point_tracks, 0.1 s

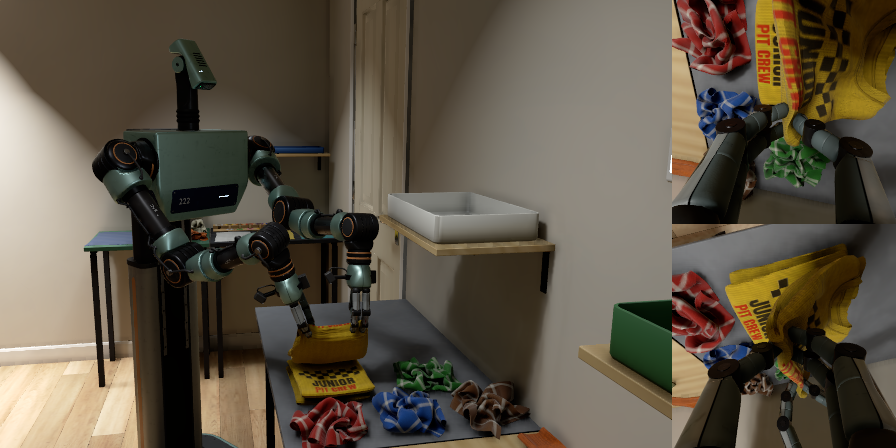R -67 246 1390, 34 88 32, -8 -31 95, 1, tips 0 -8 146, 12 11 145, -12 10 148. L 51 242 1415, -2 100 0, -20 0 98, 2, tips 0 16 145, 12 -2 146, -12 -3 147. Base. Camera 1413, 1 -98 -18
0: (287.3, 284.7, 1.352)
1: (306.4, 330.7, 1.380)
2: (306.1, 326.3, 1.400)
3: (0.000, -0.008, 0.146)
4: (0.012, 0.011, 0.145)
5: (-0.012, 0.010, 0.148)
10: (357.6, 274.4, 1.415)
11: (355.4, 324.1, 1.425)
12: (357.6, 325.7, 1.404)
13: (0.000, 0.016, 0.145)
14: (0.012, -0.002, 0.146)
15: (-0.012, -0.003, 0.147)
base: (0.000, 0.000, 0.000)

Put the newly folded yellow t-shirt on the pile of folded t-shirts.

0: (287.2, 291.0, 1.349)
1: (306.6, 337.1, 1.375)
2: (306.3, 333.1, 1.394)
3: (0.000, 0.018, 0.131)
4: (0.012, -0.005, 0.138)
5: (-0.012, -0.013, 0.136)
10: (357.0, 280.6, 1.412)
11: (356.2, 330.9, 1.418)
12: (358.1, 332.2, 1.399)
13: (0.000, -0.008, 0.133)
14: (0.012, 0.016, 0.136)
15: (-0.012, 0.017, 0.136)
